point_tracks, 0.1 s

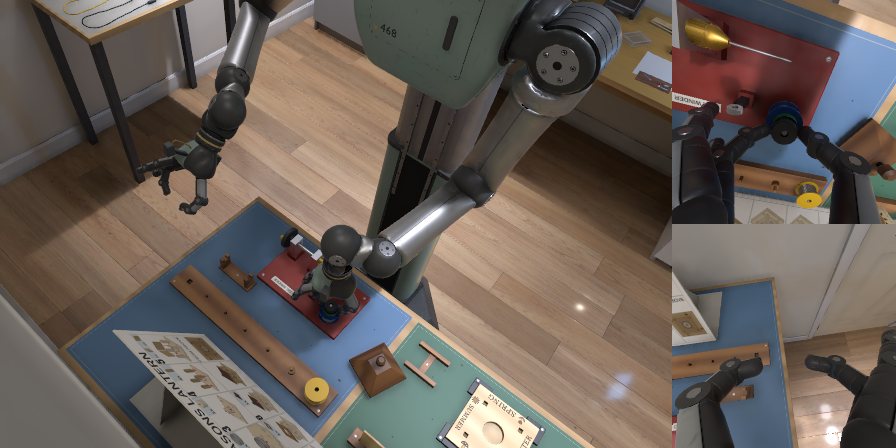R -354 -48 1070, -56 80 22, -71 -60 37, 43, tips 0 -31 129, 23 102 129, 0 29 130, -23 102 129. L -11 179 1098, -9 60 80, 88 43 -22, 30, tips 0 25 144, 23 -79 144, 0 -23 146, -23 -79 144. Base. Camera 1847, 9 -60 -79
0: (199.5, 155.1, 1.043)
1: (180.8, 209.6, 1.059)
2: (163.8, 192.7, 1.082)
3: (0.000, -0.031, 0.129)
4: (0.023, 0.102, 0.129)
5: (0.000, 0.029, 0.130)
6: (-0.023, 0.102, 0.129)
10: (334.8, 275.6, 1.002)
11: (340.0, 308.4, 1.092)
12: (320.2, 298.0, 1.103)
13: (0.000, 0.025, 0.144)
14: (0.023, -0.079, 0.144)
15: (0.000, -0.023, 0.146)
16: (-0.023, -0.079, 0.144)
base: (0.000, 0.000, 0.000)

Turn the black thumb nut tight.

0: (199.6, 155.1, 1.043)
1: (180.8, 209.4, 1.059)
2: (163.9, 192.7, 1.082)
3: (0.000, -0.032, 0.129)
5: (0.000, 0.029, 0.131)
10: (335.1, 275.8, 1.002)
11: (342.2, 304.0, 1.100)
12: (318.1, 302.8, 1.096)
13: (0.000, 0.027, 0.144)
14: (0.023, -0.084, 0.141)
15: (0.000, -0.024, 0.146)
16: (-0.023, -0.085, 0.142)
